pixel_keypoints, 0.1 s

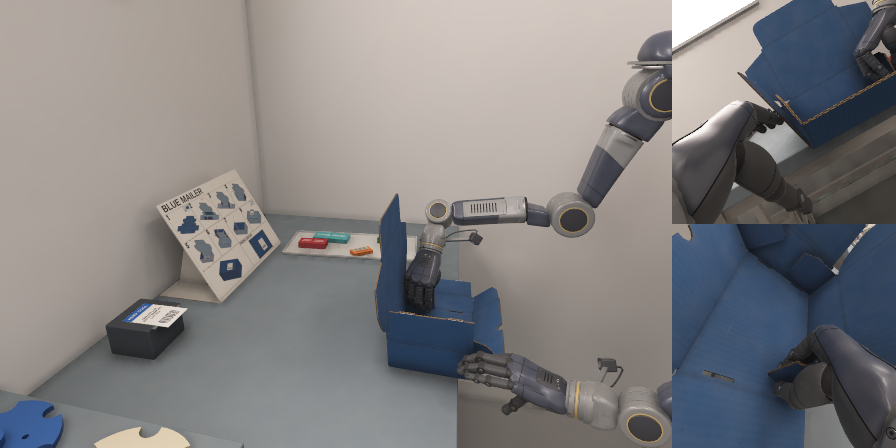R 226 207 1075, 1 94 34, -48 30 -82, 0, tips 11 36 125, 20 48 124, 4 48 123, -12 47 121, -23 47 108. L 281 300 800, -58 49 65, 65 76 0, 96, tips 15 12 123, 20 -104 125, 4 -107 125, -13 -107 122, -28 -103 103. Base. Camera 1388, -3 -94 -35

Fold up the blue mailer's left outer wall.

R593566504592628504590634504t509539480i499482491m500497498r500499499l496501500 L703706494670758510628691508t500500500i501497499m500501500r500500500l500500499 B500500500
